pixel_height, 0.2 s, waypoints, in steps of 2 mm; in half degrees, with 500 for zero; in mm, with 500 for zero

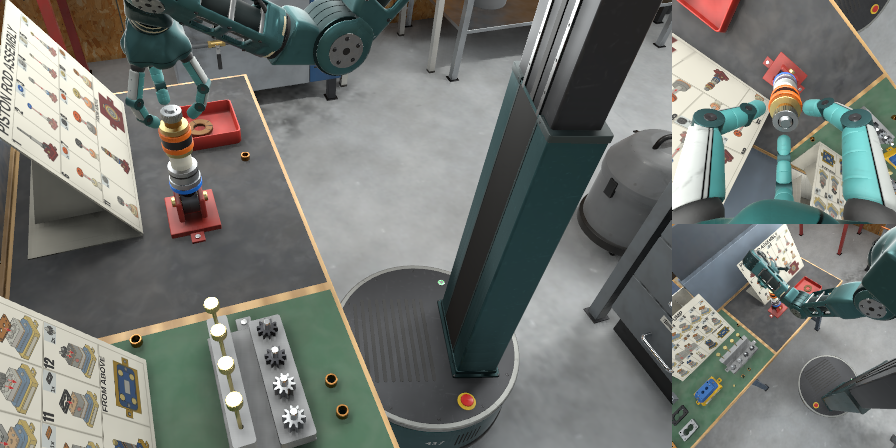R -240 521 729, 0 100 0, 47 0 -88, 51, tips 0 -33 152, 30 17 152, -29 17 152. Camera 1609, 3 73 68, 100 -4 0

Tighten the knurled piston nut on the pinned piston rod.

R169106545500499500504t500497500i503501500m497501500
